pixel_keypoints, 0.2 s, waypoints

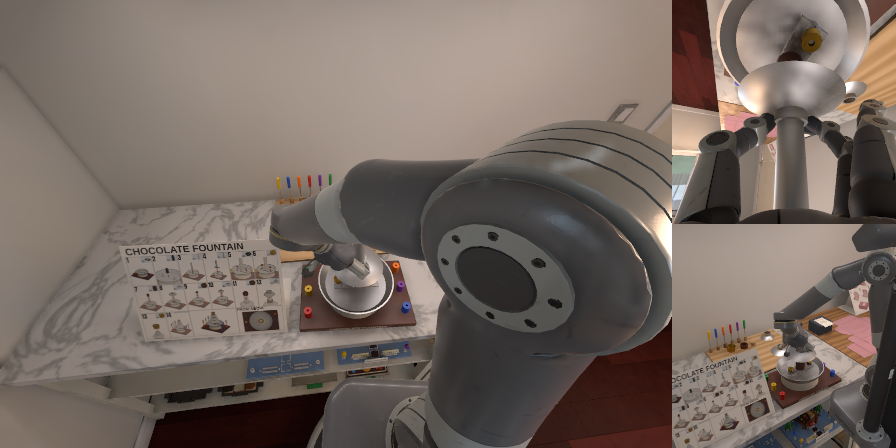R 63 100 702, 53 34 78, -49 -63 60, 40, tips 0 -23 176, 30 106 172, 0 40 178, -30 94 176. Base. Camera 782, 0 -70 -71

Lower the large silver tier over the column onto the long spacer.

R499543522525566527517549514t500514495i500502499m500477494r500500500 B500500500
